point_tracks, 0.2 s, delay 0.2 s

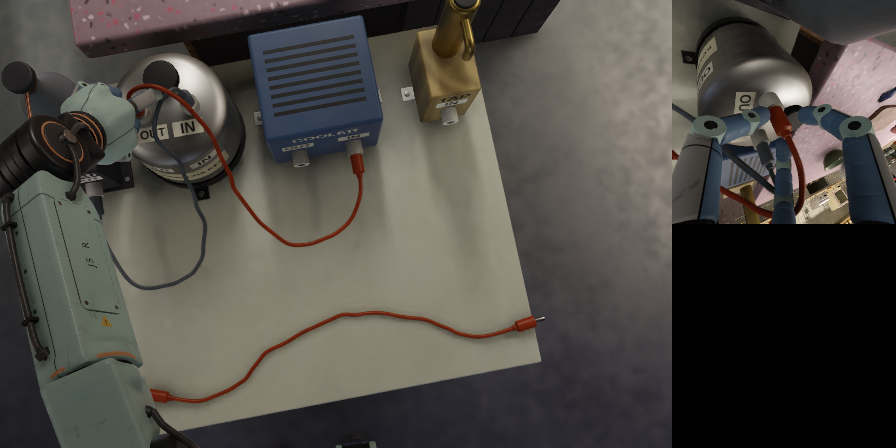R -273 -157 902, 9 -38 92, 4 -92 -39, 35, tips 0 -25 147, 21 12 146, -23 13 147. Base. Camera 1096, 0 -12 -99
0: (92.3, 128.3, 0.792)
1: (131.7, 125.3, 0.913)
2: (128.4, 84.7, 0.891)
3: (0.000, -0.025, 0.147)
4: (0.021, 0.012, 0.146)
5: (-0.023, 0.013, 0.147)
base: (0.000, 0.000, 0.000)

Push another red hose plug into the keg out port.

0: (88.9, 140.3, 0.769)
1: (128.6, 137.8, 0.891)
2: (124.9, 93.3, 0.869)
3: (0.000, -0.026, 0.147)
4: (0.022, 0.013, 0.147)
5: (-0.026, 0.015, 0.147)
